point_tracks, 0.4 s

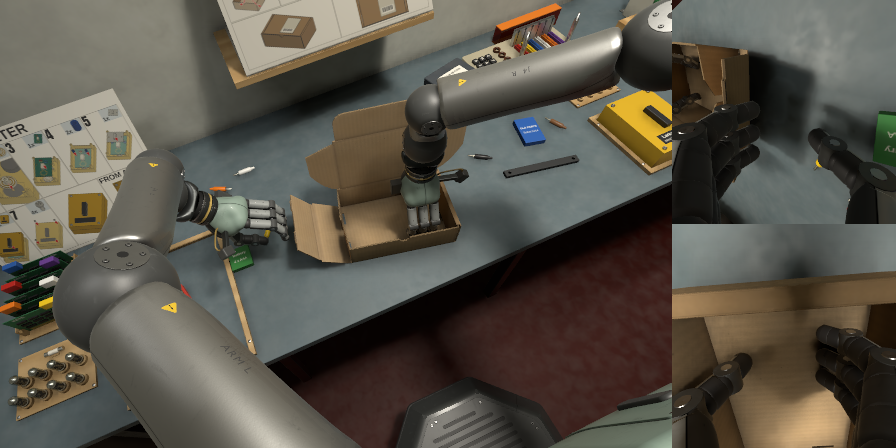R 177 -24 862, 11 51 85, 18 83 -52, 59, tips 0 -39 145, 23 37 146, 0 37 146, -23 37 146. L -136 20 807, 66 30 68, -73 47 50, 44, tips 0 32 145, 23 -30 147, 0 -30 146, -23 -30 147. Base. Camera 763, -11 -51 -85
0: (418.2, 179.5, 0.760)
1: (409.3, 198.1, 0.882)
2: (419.2, 226.8, 0.841)
3: (0.000, -0.039, 0.145)
4: (0.023, 0.037, 0.146)
5: (0.000, 0.037, 0.146)
6: (-0.023, 0.037, 0.146)
10: (220.7, 214.4, 0.725)
11: (260.7, 239.2, 0.824)
12: (280.3, 225.4, 0.791)
13: (0.000, 0.032, 0.145)
14: (0.023, -0.030, 0.147)
15: (0.000, -0.030, 0.146)
16: (-0.023, -0.030, 0.147)
base: (0.000, 0.000, 0.000)

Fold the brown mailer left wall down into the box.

0: (418.1, 186.2, 0.772)
1: (409.0, 202.3, 0.896)
2: (419.2, 232.2, 0.854)
3: (0.000, -0.040, 0.145)
4: (0.023, 0.039, 0.147)
5: (0.000, 0.041, 0.148)
6: (-0.023, 0.039, 0.148)
10: (246.6, 223.5, 0.750)
11: (283.8, 246.0, 0.847)
12: (303.4, 232.3, 0.813)
13: (0.000, 0.033, 0.145)
14: (0.023, -0.031, 0.147)
15: (0.000, -0.031, 0.147)
16: (-0.023, -0.031, 0.147)
